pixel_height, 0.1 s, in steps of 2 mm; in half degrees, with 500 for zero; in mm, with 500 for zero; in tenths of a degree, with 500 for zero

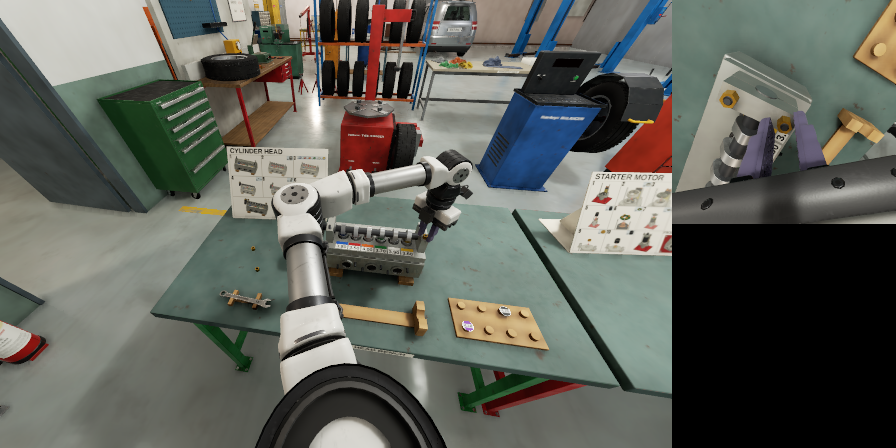R 269 487 460, 1 100 0, 55 -1 -84, 21. Base. Camera 1476, 0 69 72, 100 0 0

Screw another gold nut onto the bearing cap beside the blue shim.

R425232498500498500500 B500500500
